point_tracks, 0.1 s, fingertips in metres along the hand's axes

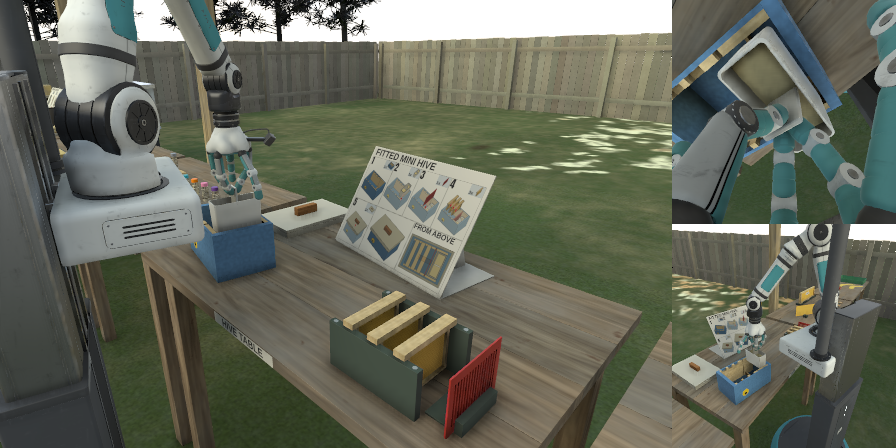R -250 -88 1077, 1 93 37, -85 21 -49, 3, tips 0 -8 146, 89 -29 145, 6 8 147, -6 8 148, -89 -29 145. Base. Camera 529, -1 -93 -37
0: (227.4, 137.4, 1.033)
1: (237.0, 185.9, 1.083)
2: (227.9, 187.5, 1.071)
3 thumb: (0.000, -0.008, 0.146)
4 index: (0.089, -0.029, 0.145)
5 middle: (0.006, 0.008, 0.147)
6 ring: (-0.006, 0.008, 0.148)
7 little: (-0.089, -0.029, 0.145)
base: (0.000, 0.000, 0.000)

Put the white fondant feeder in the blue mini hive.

0: (227.5, 139.9, 1.034)
1: (236.5, 188.4, 1.083)
2: (228.7, 189.8, 1.073)
3 thumb: (0.000, 0.009, 0.135)
5 middle: (-0.006, -0.009, 0.134)
6 ring: (0.003, -0.003, 0.140)
